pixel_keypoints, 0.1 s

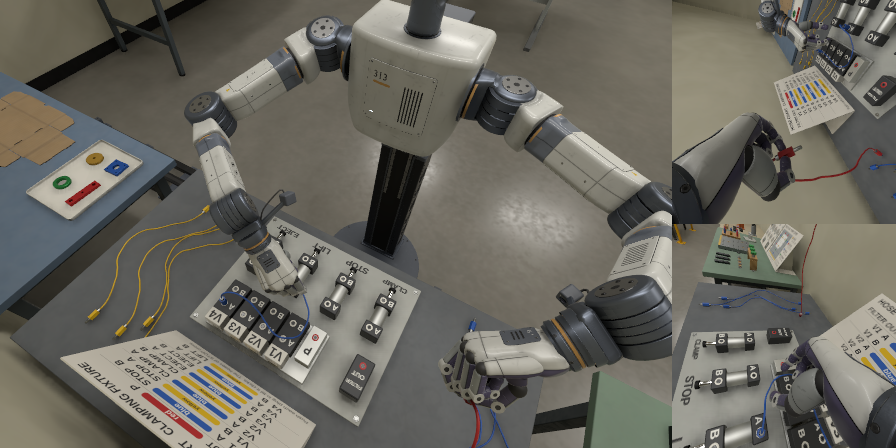R -85 127 789, 26 41 87, 44 75 -49, 21, tips 15 22 124, 15 71 125, 7 43 74, -10 40 66, -21 39 60. L 172 237 462, -33 91 25, 91 37 -17, 2, tips 18 -34 106, 18 -57 108, 6 -45 62, -11 -43 55, -22 -42 51. Base. Camera 897, 3 -57 -82

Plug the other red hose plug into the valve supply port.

R444555490463571490469594489t500500501i500500500m500500500r500500499l501500500 L669639454635767445620757444t501490495i502511494m500500500r500500500l501501500 B500500500
